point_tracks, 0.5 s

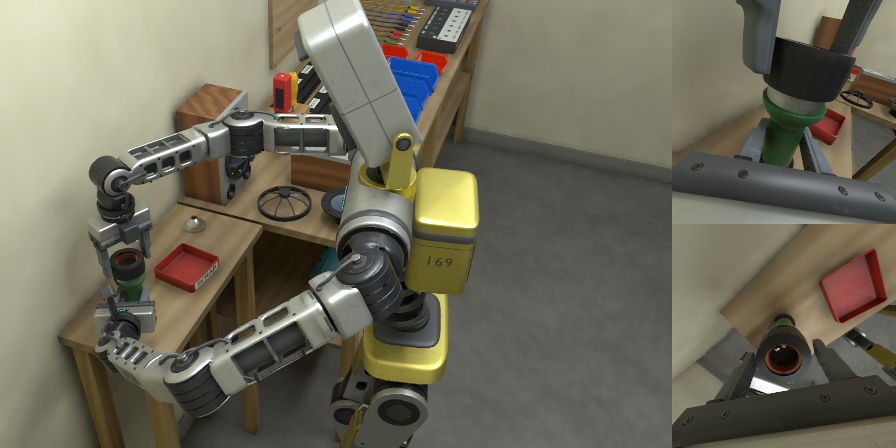R -423 75 1391, -4 79 62, 70 -41 58, 78. L -427 144 1446, -12 -43 89, 99 -4 12, 42. Base. Camera 1960, 4 -78 -62
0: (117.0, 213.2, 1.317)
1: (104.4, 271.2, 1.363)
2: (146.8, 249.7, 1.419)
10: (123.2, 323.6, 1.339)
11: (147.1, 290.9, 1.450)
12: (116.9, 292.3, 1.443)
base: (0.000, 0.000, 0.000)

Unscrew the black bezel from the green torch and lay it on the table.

0: (116.8, 213.6, 1.317)
1: (104.7, 254.7, 1.402)
2: (147.1, 266.4, 1.380)
10: (123.8, 325.2, 1.341)
11: (145.4, 293.1, 1.452)
12: (120.1, 294.3, 1.446)
